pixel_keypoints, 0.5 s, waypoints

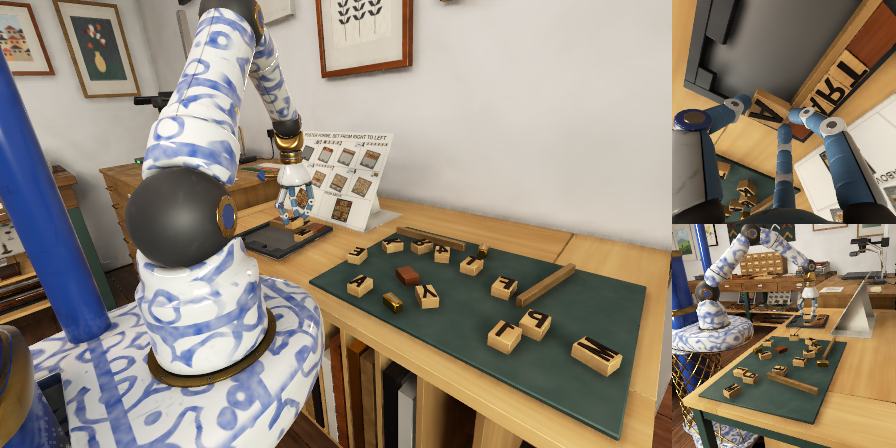R -107 -27 910, 7 93 36, 59 -33 73, 35, tips 0 -49 147, 12 8 148, -11 8 148. Base. Camera 372, -7 -93 -36

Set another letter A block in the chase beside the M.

R456425510456489518466483505t500507499i500496499m501495499 B500500500
